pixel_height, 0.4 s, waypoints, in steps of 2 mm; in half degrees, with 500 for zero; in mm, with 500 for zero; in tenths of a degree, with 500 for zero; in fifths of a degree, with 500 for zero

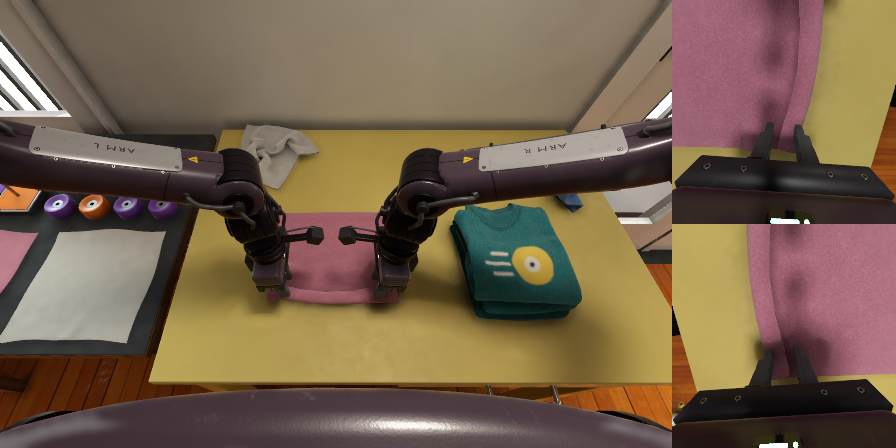R 86 609 260, -12 99 -9, 0 9 100, 28. L -103 610 261, 12 99 -9, 0 -9 -100, 28. Base. Head 0 56. Camera 1417, 0 83 55, 100 0 0

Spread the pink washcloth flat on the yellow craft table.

R377281404518500500500 L284281403518500500500 B500500500
